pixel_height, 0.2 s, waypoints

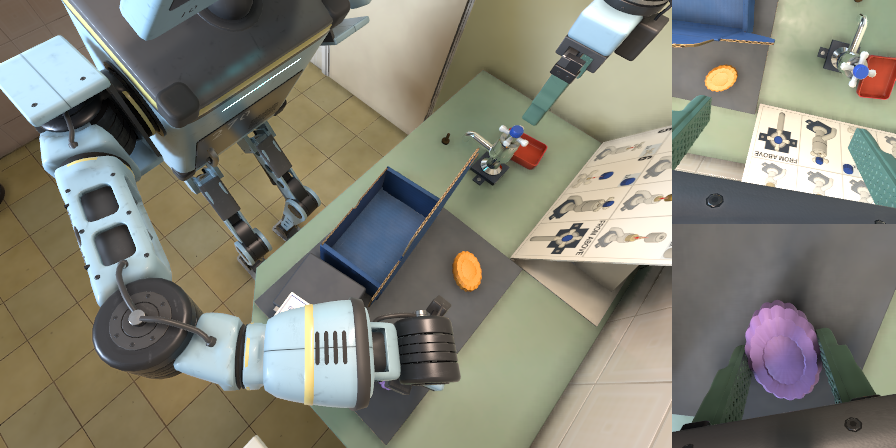R 117 639 42, 0 100 -1, 93 0 -37, 51. L 303 333 361, 0 100 0, 69 0 72, 110. Base. Camera 672, 3 90 43, 100 -3 0

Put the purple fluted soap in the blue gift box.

R395363086501496501490 L556088339 B500500500
